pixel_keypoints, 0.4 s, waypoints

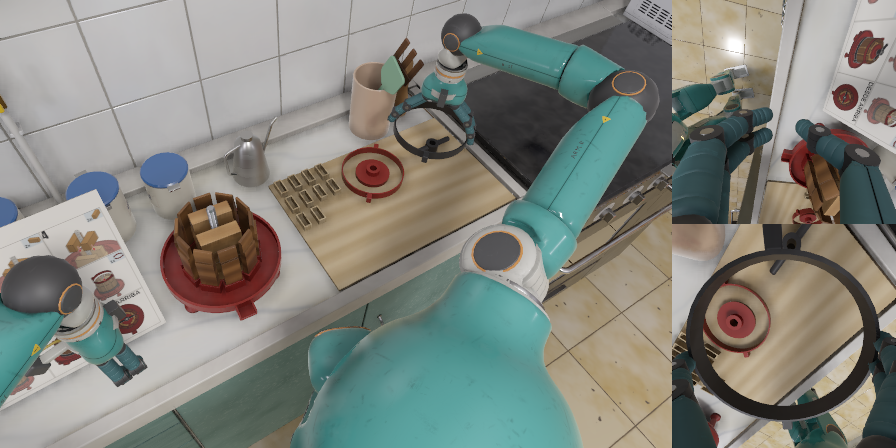R 212 -209 1073, -7 57 82, 96 25 -10, 126, tips 0 -91 135, 12 87 138, -12 87 138. L -311 190 707, -2 52 86, -64 -67 39, 22, tips 0 20 145, 12 -19 147, -12 -19 146. Base. Camera 924, 6 -58 -81

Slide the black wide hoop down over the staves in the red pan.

R603283396553344406623369405t500526511i500480508m500479508 L253652500280675501295711499t500500500i500500500m500500500 B500500500
